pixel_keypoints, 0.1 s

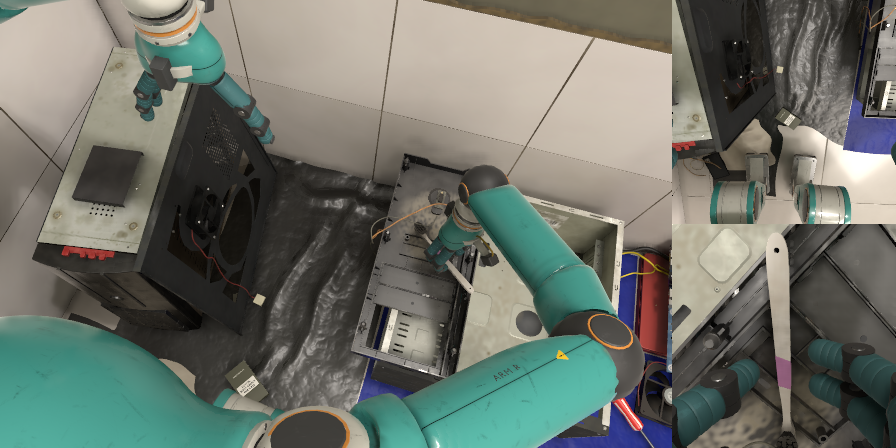R 218 60 960, -2 48 88, -85 45 -27, 29, tips 0 -24 146, 12 23 147, -12 23 147. L -156 -127 602, 0 41 91, 96 27 -12, 126, tips 0 75 145, 12 -74 147, -12 -74 147. Camera 1163, 0 -41 -91

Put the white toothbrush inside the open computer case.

R623508522618544519601558521t500500500i500500501m500499500 L342232500
